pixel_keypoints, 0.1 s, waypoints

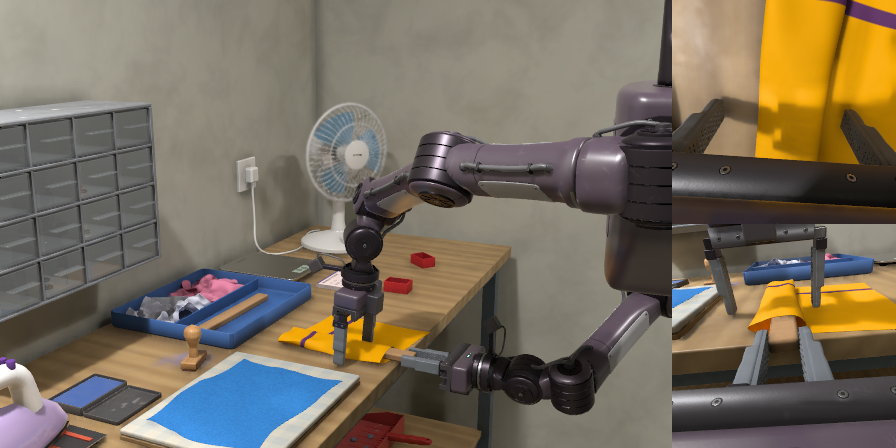R 138 243 1410, -89 -10 45, 46 -21 86, 27. L 34 227 1444, -7 96 28, 46 -22 86, 110. Base. Camera 1405, -1 -97 -24

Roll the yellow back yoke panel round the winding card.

R638714499570703502578690498 L522590500530666493505695508 B501500500
